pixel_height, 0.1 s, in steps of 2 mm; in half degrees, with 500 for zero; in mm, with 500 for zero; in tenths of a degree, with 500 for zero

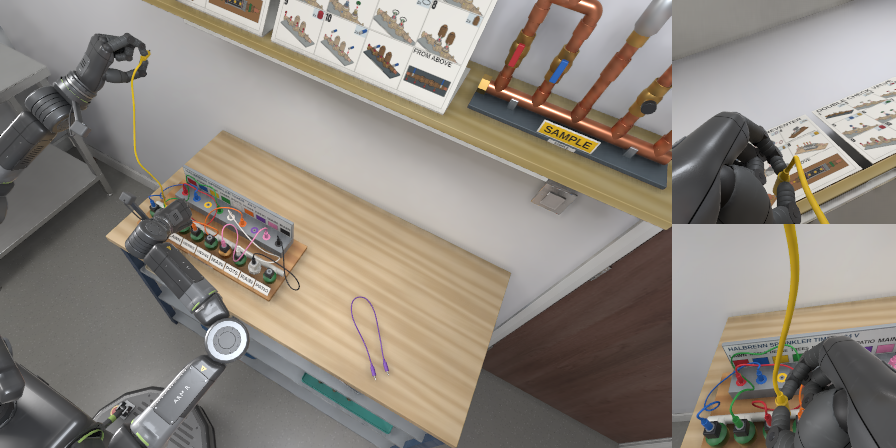R -382 945 651, -48 72 51, 73 1 68, 2, tips 18 34 107, 18 56 109, 6 45 63, -10 43 56, -22 42 51. L -340 519 747, 80 17 57, -14 99 -10, 1, tips 17 -34 106, 18 -56 108, 6 -45 63, -10 -42 56, -22 -42 51. Base. Camera 2035, 9 83 56, 99 -10 0

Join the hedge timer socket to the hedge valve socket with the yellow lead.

R171209544500499500498t501513493i503487492m500500500r500500500l500500500 L149061748494496501499t500495497i501506496m500500500r500500500l500500500 B500500500
